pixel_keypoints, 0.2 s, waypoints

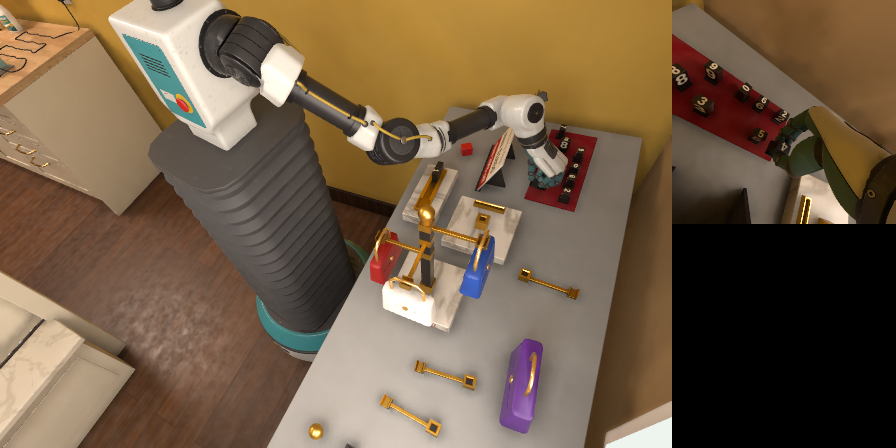R 526 -117 1043, 4 51 86, 84 44 -31, 11, tips 15 33 124, 23 60 125, 6 60 125, -10 40 59, -21 40 53. Base. Camera 930, -19 -58 -79

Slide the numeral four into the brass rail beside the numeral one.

R723370475698418475706422479t501514495i499492497m499494498r500501498l500501498 B500500500
